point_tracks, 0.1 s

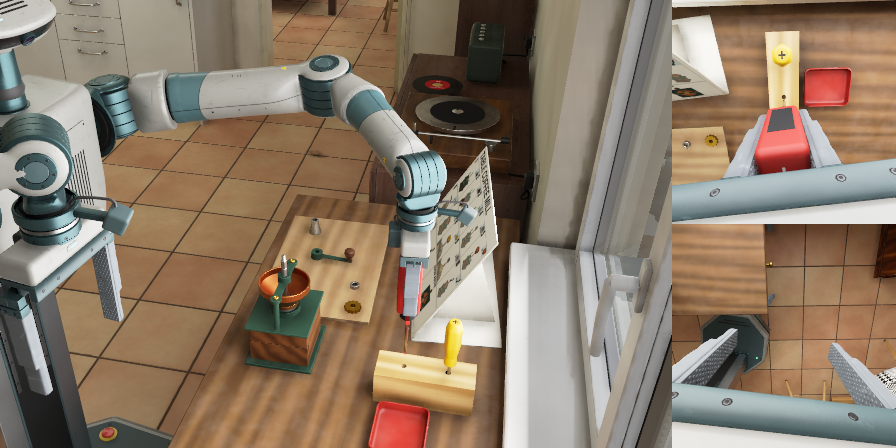R -313 146 916, -1 84 54, -36 50 -79, 128. L 133 137 1362, -1 84 54, -9 54 -84, 42. Base. Camera 1080, 1 -84 -54
0: (58.9, 263.3, 0.851)
1: (113.7, 307.7, 0.974)
2: (36.3, 384.3, 0.858)
10: (413.2, 244.1, 1.297)
11: (408.7, 309.9, 1.336)
12: (409.0, 288.5, 1.388)
base: (0.000, 0.000, 0.000)

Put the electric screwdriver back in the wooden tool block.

0: (58.4, 263.2, 0.851)
1: (113.3, 307.6, 0.974)
2: (35.8, 384.2, 0.858)
10: (412.2, 249.1, 1.304)
11: (408.1, 312.0, 1.348)
12: (408.3, 295.4, 1.388)
